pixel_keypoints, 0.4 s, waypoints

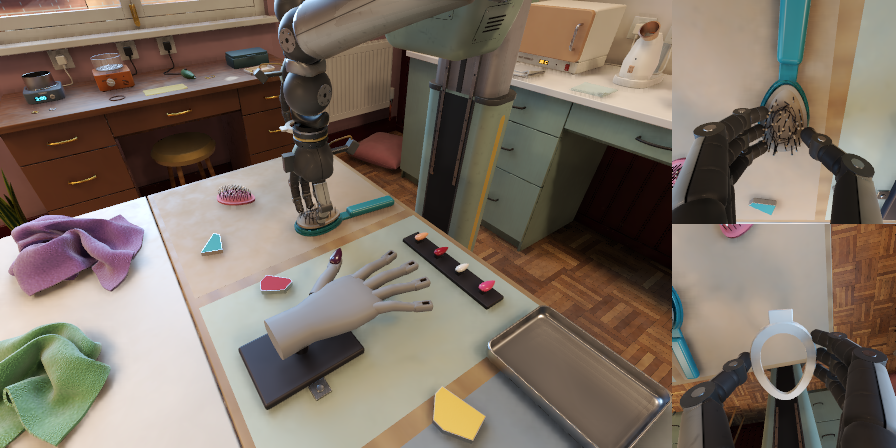R -79 -240 851, 1 78 62, -43 -56 71, 70, tips 0 -45 145, 23 38 146, 0 43 147, -23 40 147. L -42 -29 717, 1 78 62, 43 56 -71, 40, tips 0 29 144, 23 -26 146, 0 -30 147, -23 -26 146. Base. Camera 1252, -3 -79 -61

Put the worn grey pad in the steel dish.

R462268500472356507460339494t500525496i500488499m500483498r500486498 L499339354505447374495429366t500486496i500506499m500511498r500505499 B500500500
